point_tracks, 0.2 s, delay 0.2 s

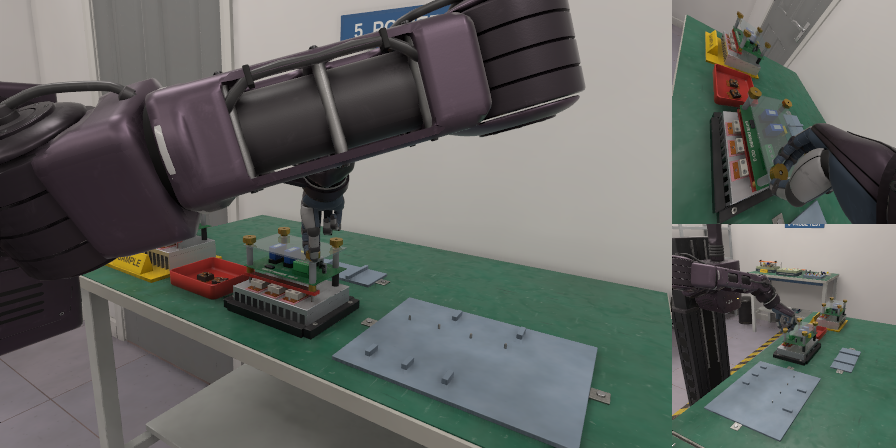R -36 42 663, -2 97 24, -11 -24 97, 14, tips 11 26 104, 20 52 105, 5 53 105, -8 34 50, -18 34 44. Base. Camera 324, 2 -97 -24
0: (312.2, 172.3, 0.635)
1: (312.3, 254.0, 0.647)
2: (311.1, 247.4, 0.679)
3: (0.011, 0.026, 0.104)
4: (0.020, 0.052, 0.105)
5: (0.005, 0.053, 0.105)
6: (-0.008, 0.034, 0.050)
7: (-0.018, 0.034, 0.044)
base: (0.000, 0.000, 0.000)

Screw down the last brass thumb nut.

0: (313.1, 171.9, 0.635)
1: (306.9, 251.5, 0.657)
2: (316.6, 249.0, 0.670)
3: (0.016, 0.044, 0.098)
4: (0.018, 0.044, 0.102)
5: (0.005, 0.043, 0.101)
6: (-0.008, 0.035, 0.048)
7: (-0.018, 0.035, 0.043)
